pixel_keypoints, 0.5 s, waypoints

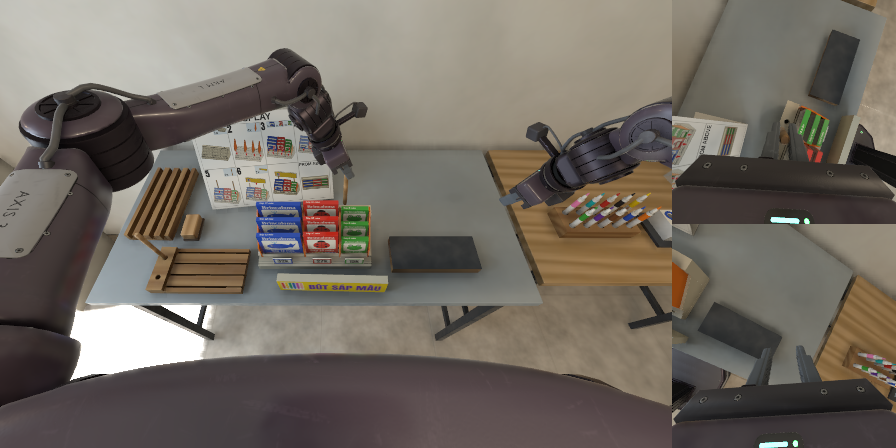R 398 -65 614, 0 17 99, 83 -55 10, 34. L 31 -133 692, 39 40 83, 27 81 -52, 11. Base. Head 0 57. Camera 774, 0 -54 -84

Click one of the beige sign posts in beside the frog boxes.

R717428500 L500383517519431519517423511 B500500500
